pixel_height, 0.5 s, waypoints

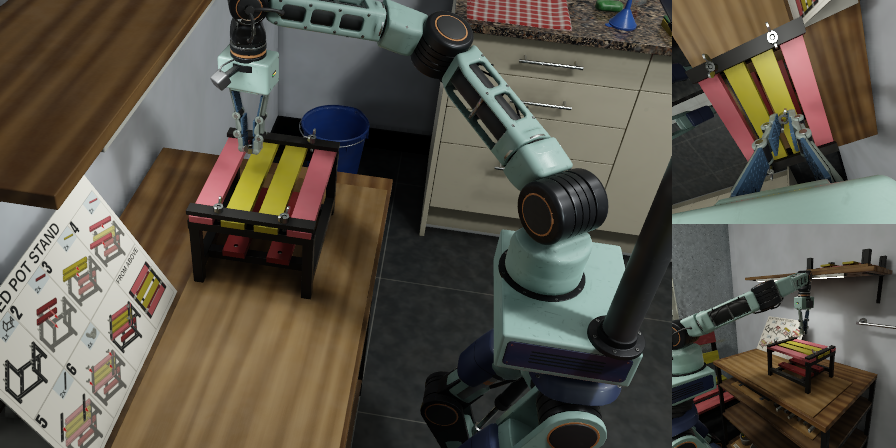R -122 794 1199, 0 100 0, -96 0 27, 16. Base. Camera 1064, 3 64 77, 100 -5 0

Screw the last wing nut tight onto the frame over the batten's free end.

R262114254500452500492 B500500500
